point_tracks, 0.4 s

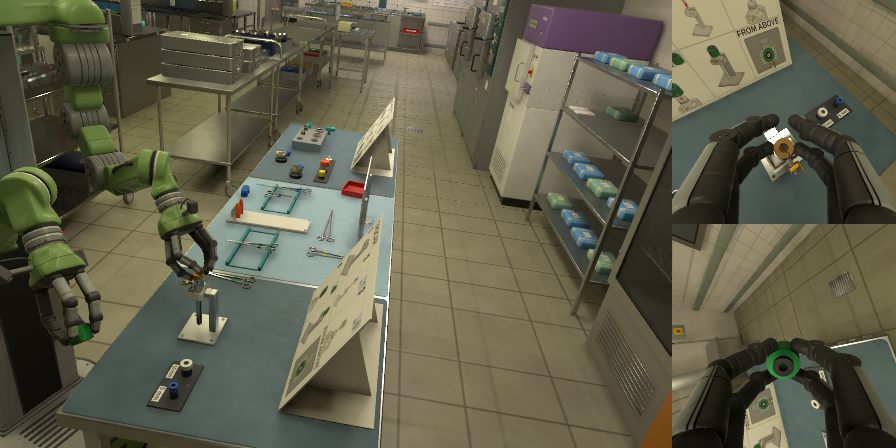R -424 177 818, 41 91 -9, -73 39 56, 13, tips 19 -14 146, 18 15 146, -18 12 145, -18 -12 146. L -301 101 1099, 43 90 -6, -67 27 -69, 9, tips 18 12 146, 18 -13 147, -18 -19 147, -18 19 147. Base. Camera 792, 10 -89 -45
0: (52.5, 263.5, 0.829)
1: (82.8, 327.4, 0.809)
2: (73.9, 332.7, 0.827)
3: (0.019, -0.014, 0.146)
4: (0.018, 0.015, 0.146)
5: (-0.018, 0.012, 0.145)
6: (-0.018, -0.012, 0.146)
10: (177.3, 219.6, 1.107)
11: (193.6, 270.6, 1.089)
12: (204.8, 266.3, 1.109)
13: (0.018, 0.012, 0.146)
14: (0.018, -0.013, 0.147)
15: (-0.018, -0.019, 0.147)
16: (-0.018, 0.019, 0.147)
base: (0.000, 0.000, 0.000)

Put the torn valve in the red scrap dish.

0: (52.6, 263.6, 0.829)
1: (81.1, 328.5, 0.813)
2: (75.7, 331.7, 0.824)
3: (0.018, -0.008, 0.143)
4: (0.018, 0.005, 0.142)
5: (-0.018, 0.003, 0.142)
6: (-0.018, -0.002, 0.142)
10: (177.2, 210.6, 1.096)
11: (195.4, 261.2, 1.082)
12: (203.3, 258.3, 1.096)
13: (0.018, 0.005, 0.147)
14: (0.018, -0.006, 0.147)
15: (-0.018, -0.018, 0.147)
16: (-0.018, 0.018, 0.147)
